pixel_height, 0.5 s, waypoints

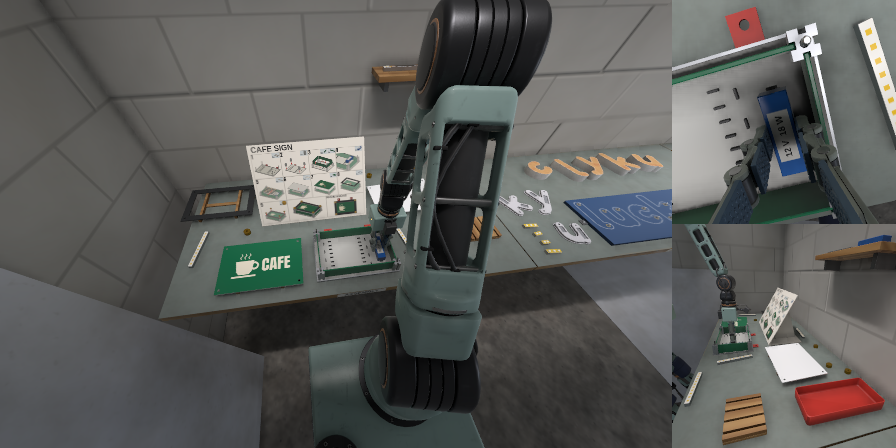R 152 653 446, 0 100 1, 99 0 13, 27. Base. Head -8 50. Camera 690, 0 77 64, 100 0 0

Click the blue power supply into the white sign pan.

R377247020500500500473 B500500500
